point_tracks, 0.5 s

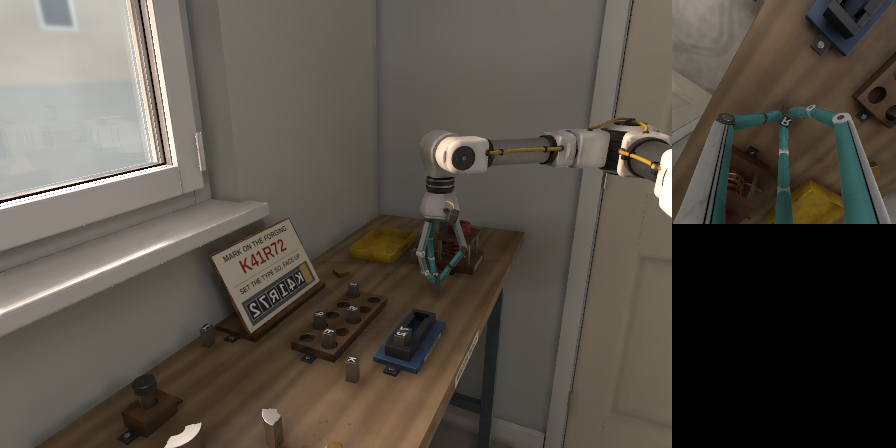R 232 119 1030, 4 95 32, -92 -9 37, 15, tips 0 -10 198, 14 7 199, -14 7 199. Base. Camera 499, -4 -95 -32
0: (437.7, 225.7, 0.991)
1: (443.5, 275.9, 1.023)
2: (428.3, 273.9, 1.036)
3: (0.000, -0.010, 0.198)
4: (0.014, 0.007, 0.199)
5: (-0.014, 0.007, 0.199)
base: (0.000, 0.000, 0.000)

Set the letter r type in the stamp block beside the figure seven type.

0: (433.5, 207.9, 0.934)
1: (436.6, 260.6, 0.973)
2: (427.2, 260.6, 0.975)
3: (0.000, -0.002, 0.195)
4: (0.000, 0.000, 0.194)
5: (0.000, 0.000, 0.194)
